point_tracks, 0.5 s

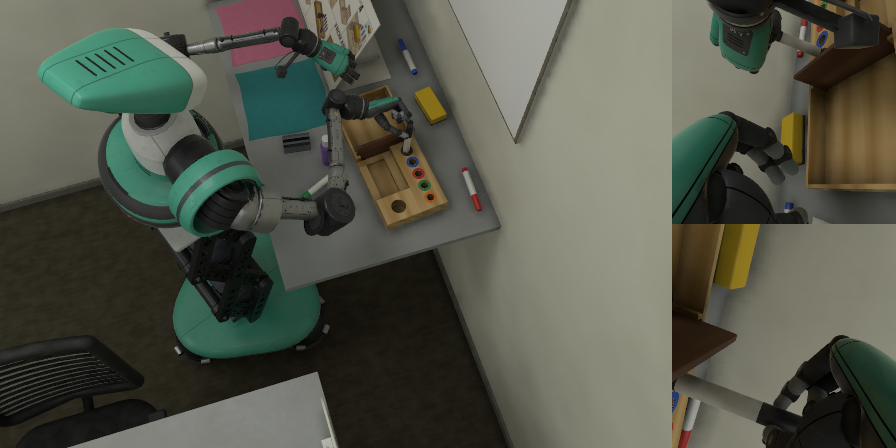R 195 -254 1861, 72 68 13, 62 -72 31, 6, tips 15 31 124, 16 59 125, 7 44 66, -9 40 59, -20 39 54. L 28 -422 1943, 39 9 92, -79 -48 38, 27, tips 15 -26 124, 24 -68 126, 6 -67 125, -10 -40 66, -21 -39 60. Base. Camera 1761, -4 -40 -92
0: (375.5, 98.3, 1.846)
1: (404.2, 132.7, 1.857)
2: (409.8, 126.3, 1.865)
3: (0.015, 0.031, 0.124)
4: (0.016, 0.059, 0.125)
5: (0.007, 0.044, 0.066)
6: (-0.009, 0.040, 0.059)
7: (-0.020, 0.039, 0.054)
10: (328.0, 60.8, 1.833)
11: (338.2, 70.7, 1.952)
12: (351.3, 77.2, 1.934)
13: (0.015, -0.026, 0.124)
14: (0.024, -0.068, 0.126)
15: (0.006, -0.067, 0.125)
16: (-0.010, -0.040, 0.066)
17: (-0.021, -0.039, 0.060)
base: (0.000, 0.000, 0.000)

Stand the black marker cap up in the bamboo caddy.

0: (377.4, 97.8, 1.847)
1: (406.7, 131.5, 1.860)
2: (411.0, 126.5, 1.866)
3: (0.016, 0.041, 0.121)
4: (0.017, 0.050, 0.122)
5: (0.006, 0.044, 0.066)
6: (-0.010, 0.040, 0.059)
10: (328.0, 60.8, 1.833)
11: (338.3, 70.7, 1.952)
12: (351.3, 77.2, 1.934)
14: (0.024, -0.067, 0.126)
17: (-0.021, -0.039, 0.059)
